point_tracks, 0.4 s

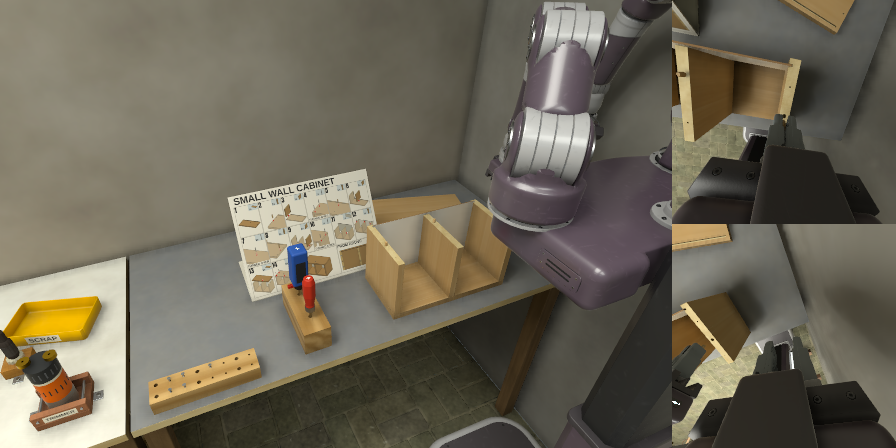R 628 -159 1151, 1 82 57, 99 -11 13, 26. L 442 -71 1154, -4 72 69, 93 -22 29, 6. Base. Camera 1659, -2 -82 -57
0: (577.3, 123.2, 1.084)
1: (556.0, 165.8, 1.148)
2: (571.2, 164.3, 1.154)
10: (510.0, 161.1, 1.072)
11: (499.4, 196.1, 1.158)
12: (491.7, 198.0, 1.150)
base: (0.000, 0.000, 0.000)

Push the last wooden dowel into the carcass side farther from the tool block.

0: (577.5, 123.2, 1.083)
1: (556.2, 165.8, 1.148)
2: (571.4, 164.3, 1.154)
10: (510.4, 163.3, 1.075)
11: (498.8, 198.3, 1.161)
12: (492.9, 199.8, 1.155)
